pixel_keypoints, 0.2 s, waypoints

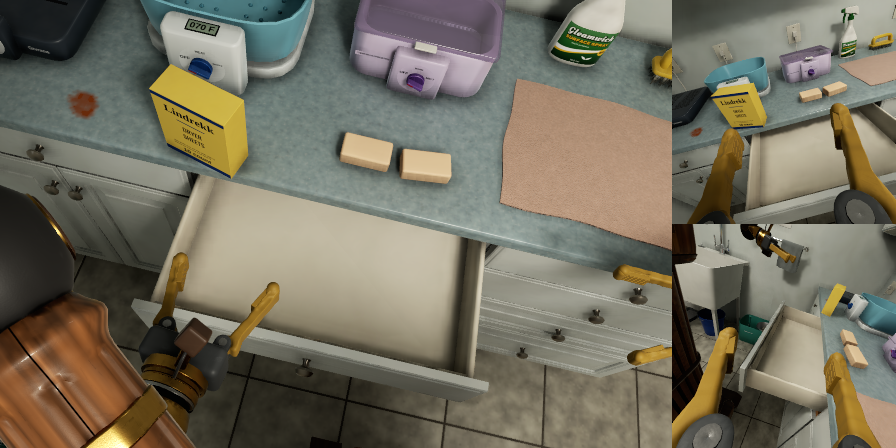R 393 119 710, -99 0 14, 6 -91 42, 100. L -131 67 631, 28 -72 64, 95 29 -8, 100. Camera 1686, 10 -42 -90

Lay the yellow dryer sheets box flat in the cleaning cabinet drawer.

R868642532789705533775577530 L345724540437615536345570535
